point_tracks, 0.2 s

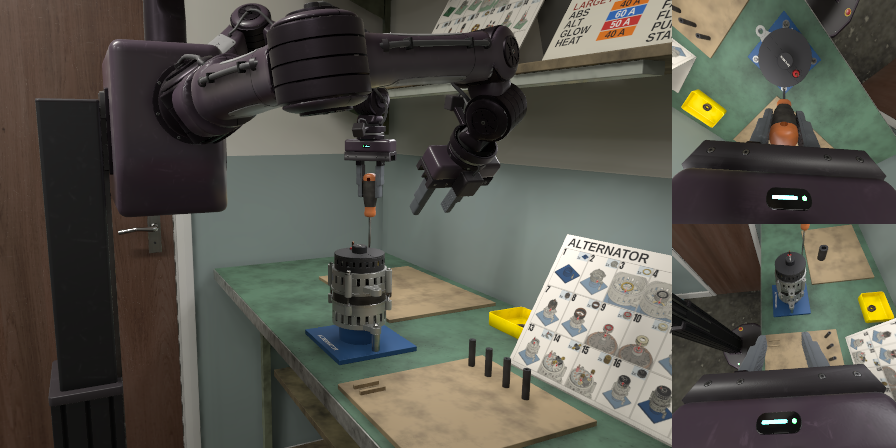R 158 -31 928, -28 59 76, 92 -7 39, 50. L 79 -74 1315, 0 98 18, -90 -8 43, 32. Base. Camera 494, 0 -99 -17
0: (465.0, 154.3, 0.837)
1: (413.1, 205.2, 0.914)
2: (449.3, 202.8, 0.942)
10: (369.5, 138.8, 1.294)
11: (358.8, 190.5, 1.326)
12: (379.5, 191.6, 1.304)
base: (0.000, 0.000, 0.000)

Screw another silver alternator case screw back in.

0: (465.4, 154.5, 0.838)
1: (413.5, 205.4, 0.915)
2: (449.7, 203.0, 0.942)
10: (369.4, 140.3, 1.295)
11: (360.5, 192.0, 1.325)
12: (377.7, 193.0, 1.307)
